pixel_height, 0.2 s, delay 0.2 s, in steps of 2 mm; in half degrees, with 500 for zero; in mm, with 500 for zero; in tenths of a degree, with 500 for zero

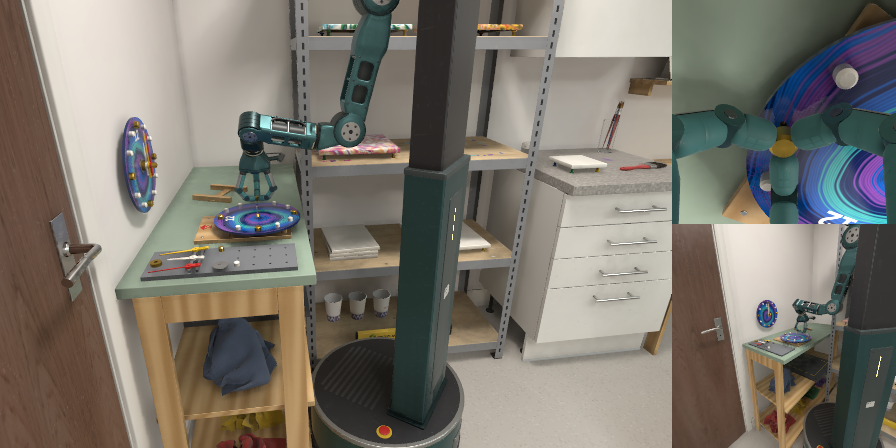R -239 420 1230, 0 100 0, 15 0 -99, 13, tips 0 -14 135, 12 7 136, -14 8 136. Base. Camera 1330, 0 38 93, 100 0 0

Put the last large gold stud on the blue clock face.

R257204448500500500487t500506497i489494493m510495493 B500500500
